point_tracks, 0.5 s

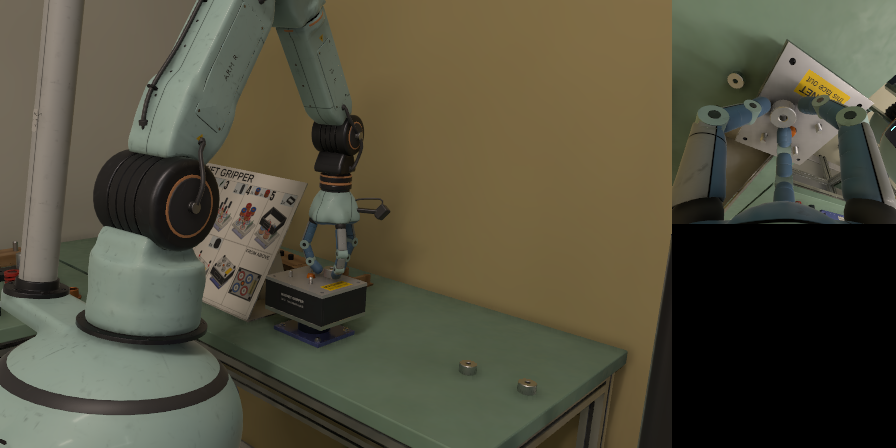R -8 82 1228, -5 97 22, -67 14 -73, 34, tips 0 -25 146, 22 13 147, -22 13 147. Base. Camera 472, 5 -98 -22
0: (333.7, 204.1, 1.201)
1: (340.3, 263.7, 1.248)
2: (320.9, 269.1, 1.208)
3: (0.000, -0.025, 0.146)
4: (0.022, 0.013, 0.147)
5: (-0.022, 0.013, 0.147)
base: (0.000, 0.000, 0.000)

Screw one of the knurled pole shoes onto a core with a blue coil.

0: (333.7, 204.1, 1.201)
1: (339.0, 264.2, 1.244)
2: (322.3, 268.5, 1.212)
3: (0.000, -0.023, 0.147)
4: (0.016, 0.009, 0.147)
5: (-0.018, 0.011, 0.147)
